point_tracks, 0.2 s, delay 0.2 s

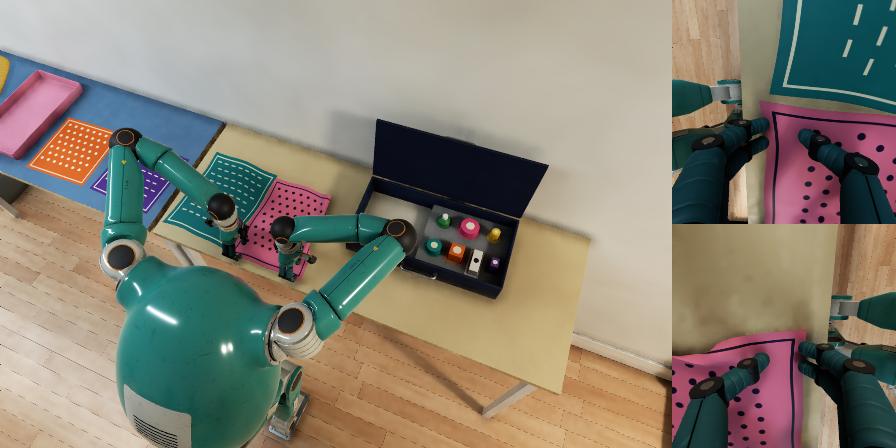R -127 134 1441, 4 51 86, -38 80 -46, 31, tips 0 -25 146, 12 24 147, -12 23 147. L -301 74 1484, 4 51 86, 39 -80 46, 31, tips 0 24 145, 12 -24 147, -12 -24 147. Base. Camera 1329, -4 -50 -87
0: (288.5, 248.9, 1.338)
1: (296.8, 260.2, 1.453)
2: (289.7, 274.3, 1.429)
3: (0.000, -0.025, 0.146)
4: (0.012, 0.024, 0.147)
5: (-0.012, 0.023, 0.147)
10: (230.1, 227.3, 1.381)
11: (242.6, 240.1, 1.496)
12: (234.8, 253.5, 1.473)
13: (0.000, 0.024, 0.145)
14: (0.012, -0.024, 0.147)
15: (-0.012, -0.024, 0.147)
base: (0.000, 0.000, 0.000)

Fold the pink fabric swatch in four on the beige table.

0: (288.8, 249.9, 1.343)
1: (295.8, 263.4, 1.454)
2: (291.2, 272.6, 1.438)
3: (0.000, -0.015, 0.146)
4: (0.012, 0.014, 0.147)
5: (-0.012, 0.013, 0.147)
10: (230.6, 228.2, 1.387)
11: (242.0, 242.7, 1.498)
12: (236.4, 252.3, 1.482)
13: (0.000, 0.017, 0.145)
14: (0.012, -0.015, 0.147)
15: (-0.012, -0.015, 0.146)
